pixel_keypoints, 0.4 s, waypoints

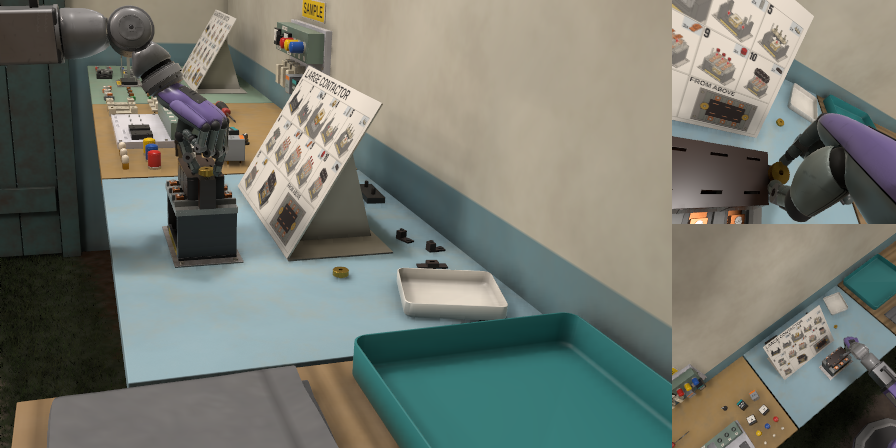R -209 -91 1179, -7 93 36, 98 13 -14, 2, tips 15 34 121, 15 69 123, 7 33 70, -8 29 64, -17 31 56. Base. Camera 479, 5 -94 -34

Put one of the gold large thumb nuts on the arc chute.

R369302501360412501377415499t500493500i500507500m500500502r500500502l500500502 B500500500
